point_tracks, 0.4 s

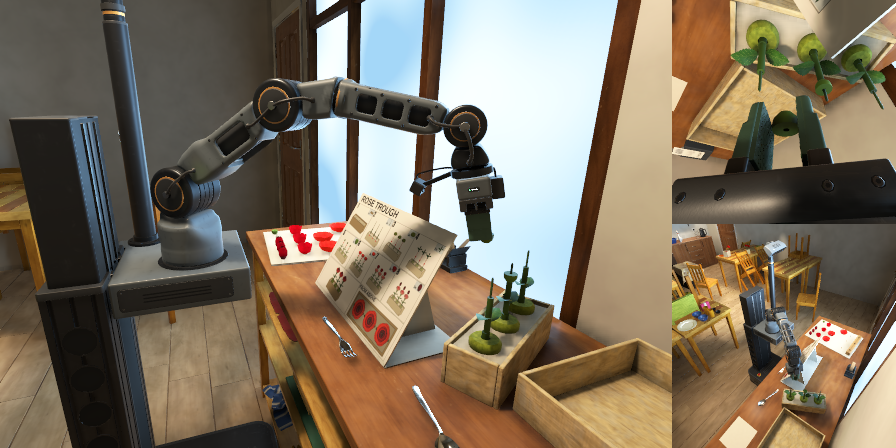R 259 12 703, 21 95 22, 31 -28 91, 24. Base. Camera 500, 0 -96 -28
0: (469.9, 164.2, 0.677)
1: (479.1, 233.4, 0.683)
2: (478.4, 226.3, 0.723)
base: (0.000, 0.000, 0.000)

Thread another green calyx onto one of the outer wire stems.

0: (477.0, 190.5, 0.657)
1: (486.5, 259.4, 0.672)
2: (486.4, 255.4, 0.690)
